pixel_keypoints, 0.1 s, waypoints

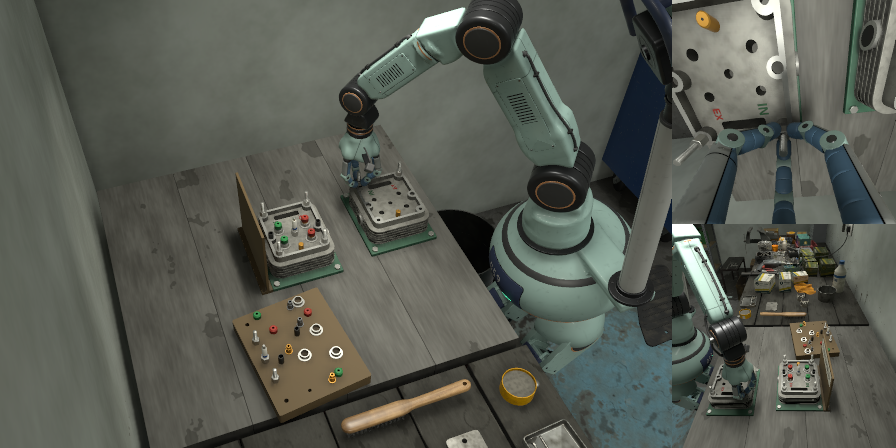R 54 -106 1747, 0 69 72, -96 -21 20, 8, tips 0 -12 146, 10 6 147, -11 6 146. Base. Camera 1287, 1 -69 -73

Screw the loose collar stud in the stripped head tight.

R522374500525434499518430500t500515491i479488486m519489488 B500500500
